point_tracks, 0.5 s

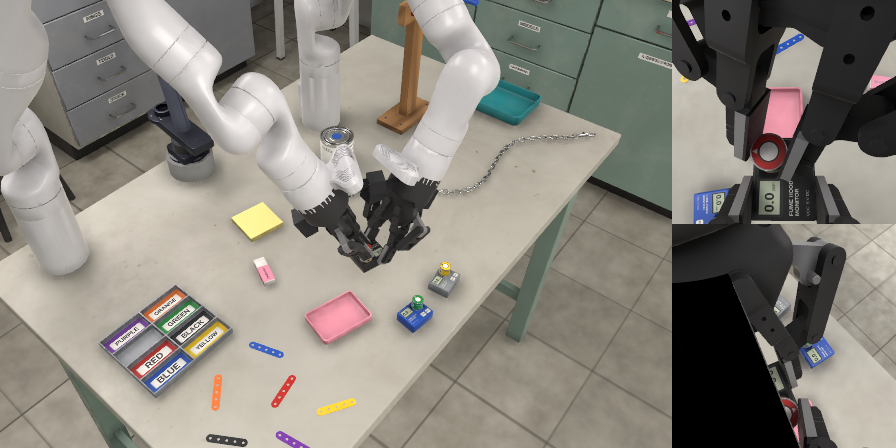R 38 31 993, 49 55 67, 17 69 -70, 19. L 71 32 1031, -41 81 42, -55 -59 59, 39. Camera 886, 0 -71 -71
0: (320.7, 199.1, 0.912)
1: (356.6, 234.1, 1.006)
2: (361.4, 251.3, 0.979)
10: (411.5, 181.9, 0.981)
11: (367.6, 231.9, 1.049)
12: (388.7, 253.3, 1.014)

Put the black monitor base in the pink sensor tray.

0: (320.1, 200.5, 0.915)
1: (357.1, 239.3, 1.002)
2: (359.6, 248.2, 0.988)
10: (411.2, 181.8, 0.981)
11: (369.1, 233.5, 1.046)
12: (386.7, 251.5, 1.016)
